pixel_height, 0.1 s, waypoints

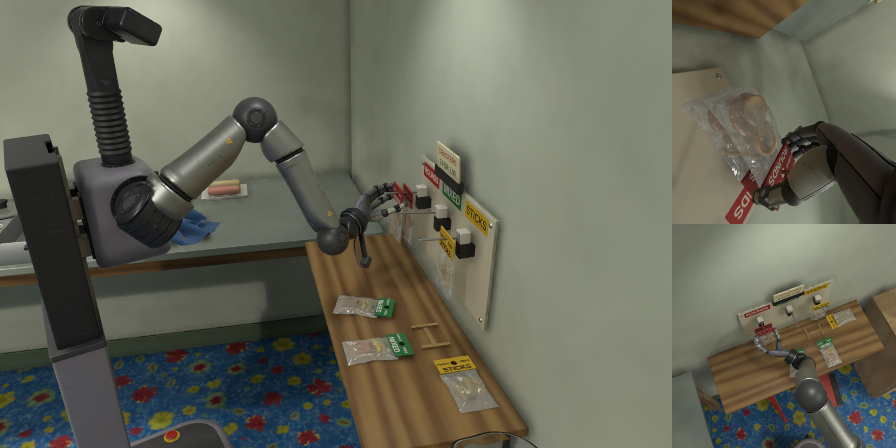R 132 467 1156, 94 -26 20, -21 0 98, 64, tips 13 2 104, 17 78 105, 3 79 105, -10 76 103. Base. Camera 688, -1 41 91, 100 2 0

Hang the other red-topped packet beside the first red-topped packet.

R397200217500500496486t500508501i500494500m500497500r500500500 B500500500
